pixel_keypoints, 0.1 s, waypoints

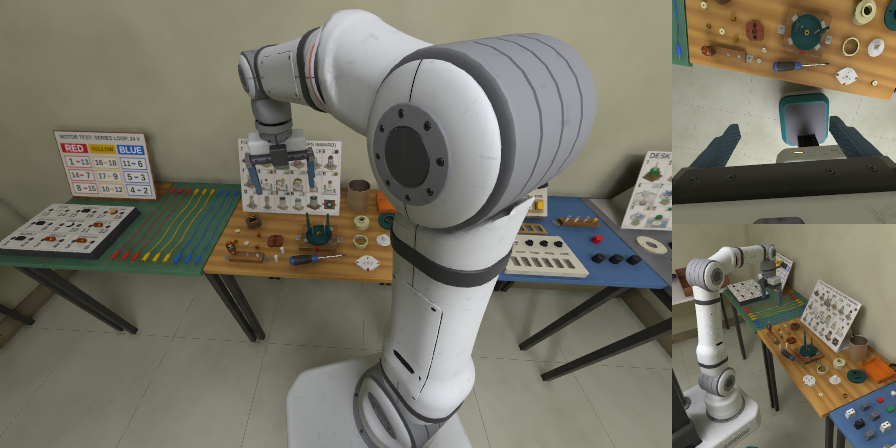R -118 -90 559, 0 71 71, 98 -15 15, 110. Base. Camera 710, 0 -71 -71

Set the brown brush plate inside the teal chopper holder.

R440366504420446503476436503 B540504446
